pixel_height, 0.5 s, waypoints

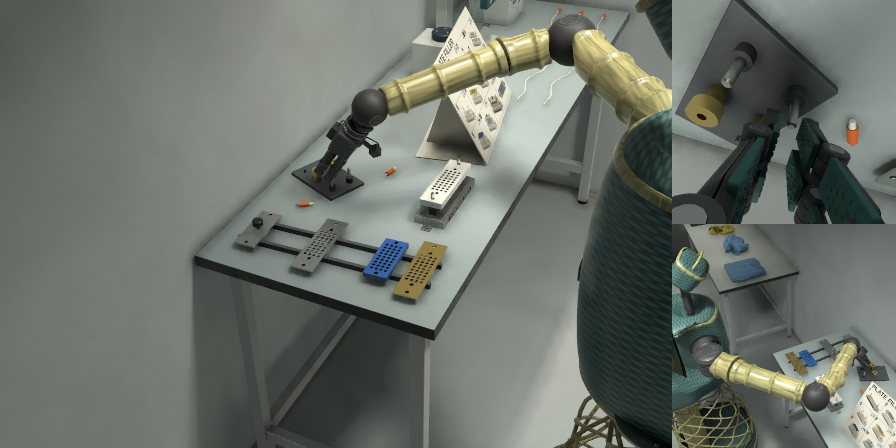R -79 1071 1727, -48 85 24, -44 0 -90, 17. Base. Camera 1140, -3 58 81, 100 5 0

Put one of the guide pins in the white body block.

R327172059500500500483 B500500500
